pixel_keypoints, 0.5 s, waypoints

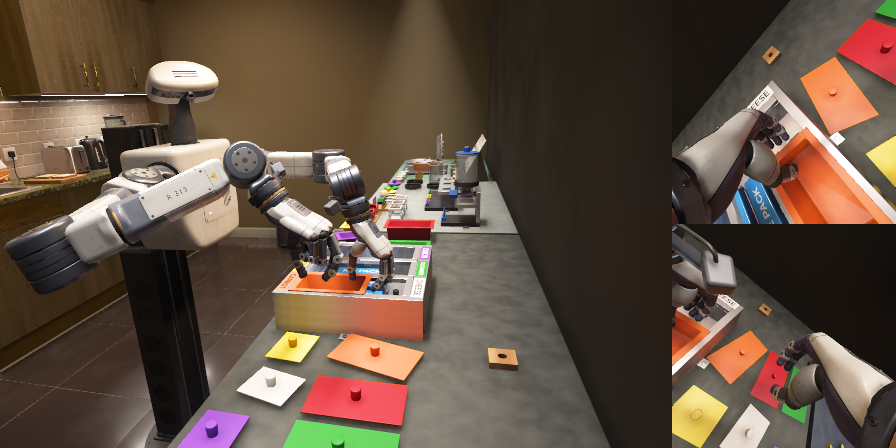R -38 84 774, 7 96 28, 97 1 -26, 30, tips 15 24 124, 24 69 125, 6 69 125, -10 40 66, -21 39 60. L 64 127 980, -23 90 38, -88 -36 31, 39, tips 15 -20 124, 21 -74 126, 4 -73 125, -12 -74 122, -27 -76 109. Base. Camera 1282, -6 -96 -27

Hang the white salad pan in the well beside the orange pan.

R472471500t500500500i500500500r500500500l500500500 L528457594512520593530530587t500500500i500500500m500500500r500500500l500500500 B500500500
